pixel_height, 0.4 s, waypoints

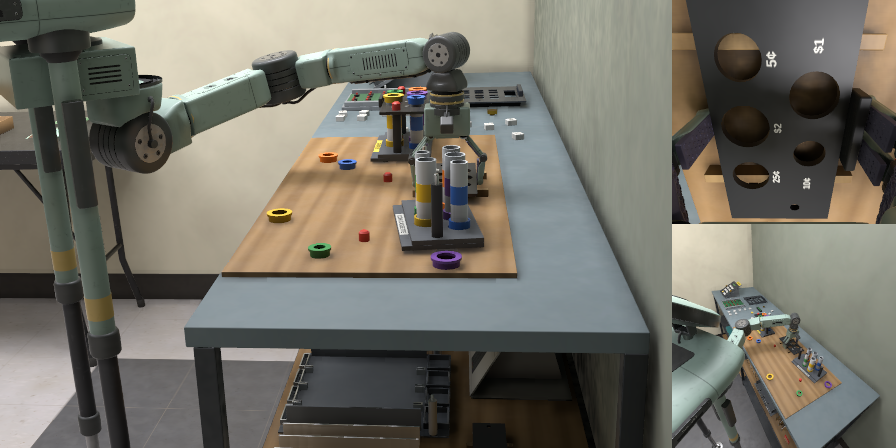R 193 480 1703, 0 100 0, -99 0 13, 107. Base. Camera 502, -1 31 95, 100 5 0

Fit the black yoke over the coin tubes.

R447181021500500500490 B500500500
